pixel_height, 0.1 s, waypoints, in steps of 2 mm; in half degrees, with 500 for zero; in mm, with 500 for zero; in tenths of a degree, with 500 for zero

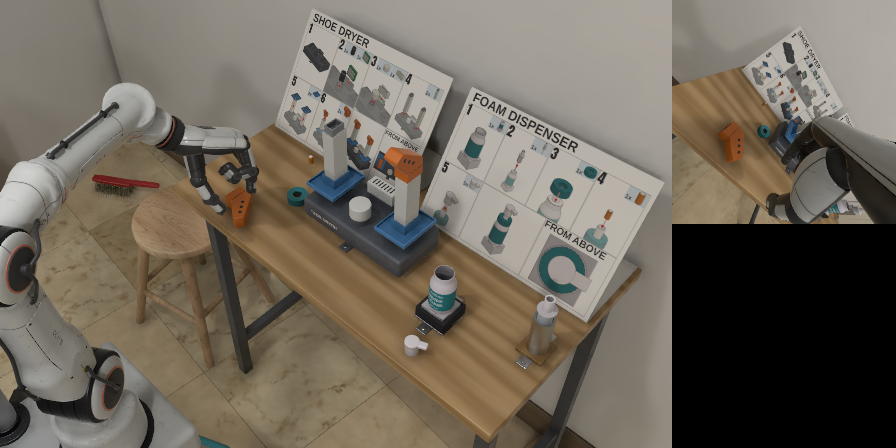R -235 1018 1067, 25 94 -23, 71 -2 70, 34, tips 21 28 177, 21 105 178, 9 61 105, -14 57 94, -30 56 85. Base. Camera 1966, -2 72 69, 100 3 0

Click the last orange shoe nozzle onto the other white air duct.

R222192455519499521501t500500500i501499500m500500500r500500500l500500500 B500500500
